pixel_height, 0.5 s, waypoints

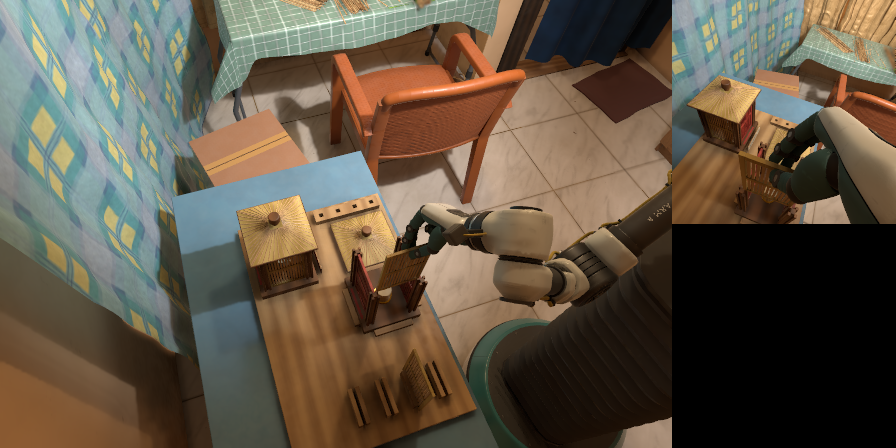R 145 716 392, -41 90 -14, -31 0 95, 1, tips 15 36 124, 24 53 125, 7 53 125, -10 41 58, -22 41 53. Base. Camera 1100, 1 85 53, 100 -1 0

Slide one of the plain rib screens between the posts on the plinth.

R411247383500500500499t502508498i499496498m499496498r500501499l501500501 B500500500
